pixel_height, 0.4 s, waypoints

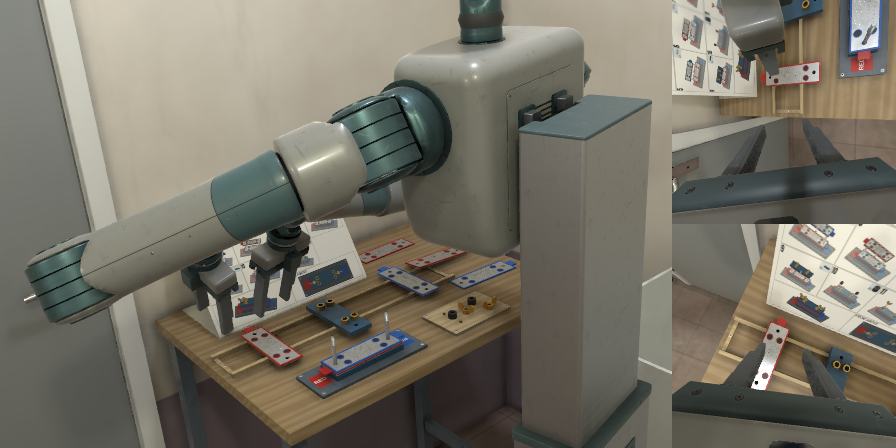R -209 762 1485, -26 93 26, 65 -4 76, 68. L -305 710 1347, -9 91 41, 65 36 -67, 68. Base. Camera 864, -4 37 93, 100 9 0

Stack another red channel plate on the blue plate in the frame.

R264322068498527504500 L171318160503495512500 B500500500
